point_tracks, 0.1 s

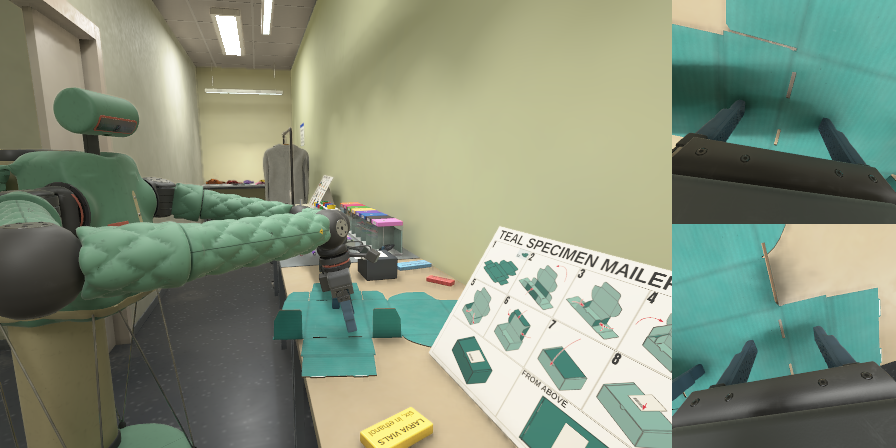R 32 211 836, 24 96 16, 2 16 -99, 80. L -1 209 1064, 1 98 17, 2 17 -98, 104. Base. Camera 404, -1 -98 -17
0: (336.4, 266.6, 0.817)
1: (348.1, 308.0, 0.885)
2: (350.5, 326.0, 0.787)
10: (333.9, 255.2, 1.043)
11: (334.9, 304.0, 1.003)
12: (334.2, 288.2, 1.125)
base: (0.000, 0.000, 0.000)

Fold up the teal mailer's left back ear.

0: (334.1, 278.8, 0.823)
1: (346.6, 316.5, 0.904)
2: (349.5, 340.8, 0.780)
10: (334.1, 261.2, 1.045)
11: (335.0, 310.2, 1.007)
12: (334.2, 293.3, 1.128)
